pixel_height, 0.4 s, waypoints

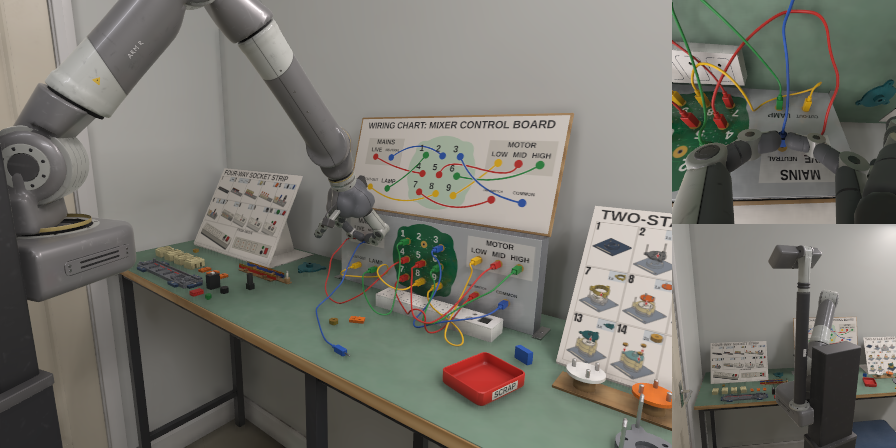R 70 277 1061, 30 85 43, -77 -5 64, 4, tips 0 -16 159, 30 126 155, 0 12 161, -30 126 156. Base. Camera 416, 0 22 98, 100 1 0

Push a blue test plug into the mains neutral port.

R367238138500500500496t500514490i500500501m500479486r500499500 B500500500
